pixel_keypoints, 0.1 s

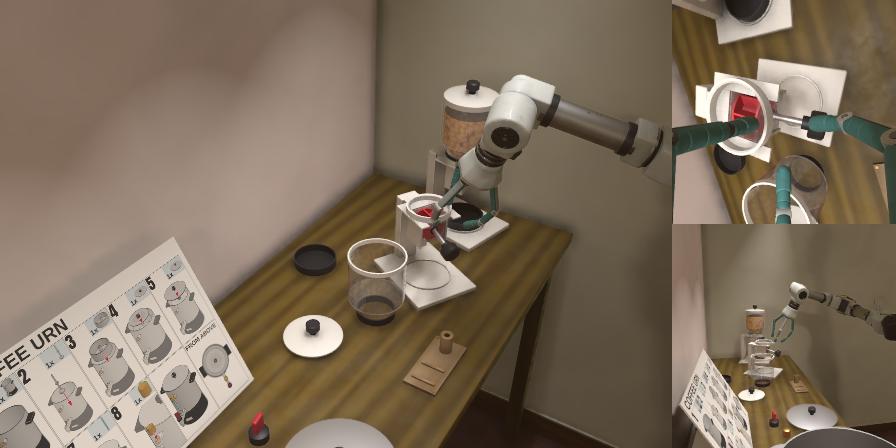R 237 -17 1395, -20 52 83, 5 85 -53, 56, tips 0 -34 199, 30 17 200, -30 17 200. Base. Camera 986, -1 -83 -56

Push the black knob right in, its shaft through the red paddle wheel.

R629421506610448507608497503t500500500i500500500m500500500 B500500500
